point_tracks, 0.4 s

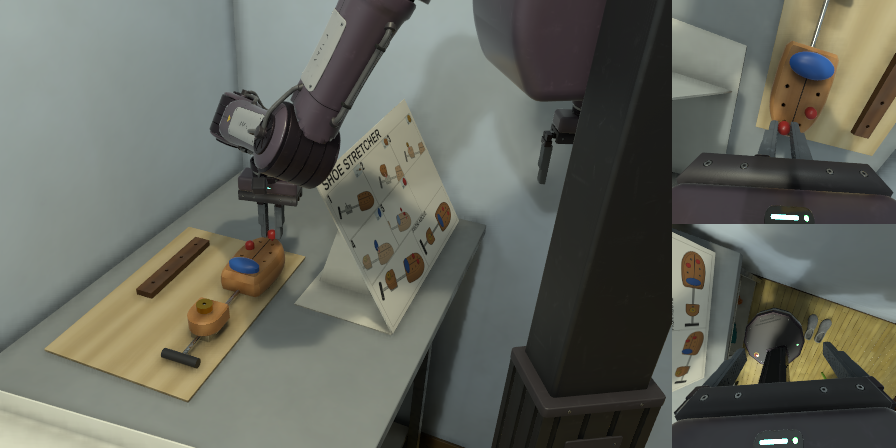R 432 -84 1137, -1 85 52, 100 3 -2, 110. L -123 13 1219, -2 85 52, -98 -12 16, 17. Camera 734, 2 -85 -52
0: (590.0, 113.1, 1.074)
1: (538.7, 175.1, 1.138)
2: (611.6, 177.1, 1.135)
10: (268.9, 174.1, 1.156)
11: (261.8, 228.5, 1.222)
12: (280.2, 230.8, 1.216)

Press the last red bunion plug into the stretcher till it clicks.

0: (589.6, 113.0, 1.074)
1: (538.4, 175.0, 1.138)
2: (611.3, 177.0, 1.135)
10: (269.7, 174.8, 1.157)
11: (266.8, 229.6, 1.221)
12: (277.0, 230.9, 1.218)
